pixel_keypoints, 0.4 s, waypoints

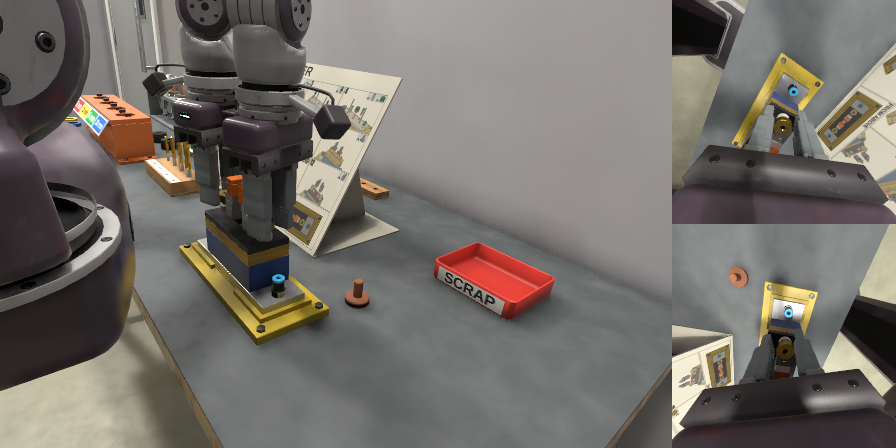R -76 -2 479, -6 91 42, -51 33 -79, 30. L -158 -45 561, -6 90 42, 51 -34 79, 30. Base. Camera 317, 6 -91 -42

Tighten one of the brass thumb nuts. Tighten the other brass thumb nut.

R437341508439490485433500530 L377316494385448476379455514 B500500500
